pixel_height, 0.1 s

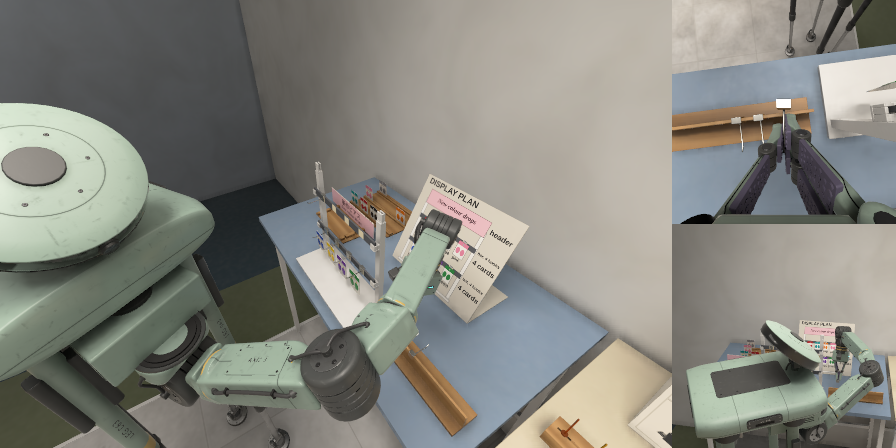R 124 640 474, -30 94 -15, -38 3 93, 1. Base. Camera 747, -4 60 80, 100 7 0

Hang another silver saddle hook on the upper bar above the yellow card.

R394305136501531492499 B500500500
